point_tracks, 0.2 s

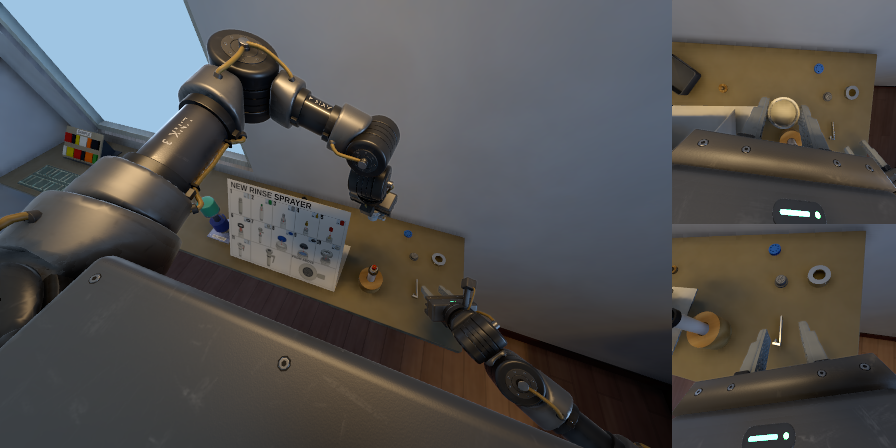R 289 198 666, -2 -17 98, 100 -1 2, 41. L 114 -45 655, 22 22 95, 86 41 -29, 41. Camera 1599, 0 -58 -81
0: (454.0, 312.3, 0.548)
1: (422.0, 289.6, 0.666)
2: (442.4, 289.3, 0.667)
10: (371.5, 193.2, 0.541)
11: (383.6, 211.7, 0.646)
12: (364.6, 203.5, 0.664)

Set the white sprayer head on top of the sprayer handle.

0: (462.5, 315.1, 0.549)
1: (434.9, 290.7, 0.670)
2: (456.2, 294.5, 0.663)
10: (364.8, 216.2, 0.512)
11: (381.8, 236.1, 0.608)
12: (366.0, 223.3, 0.633)
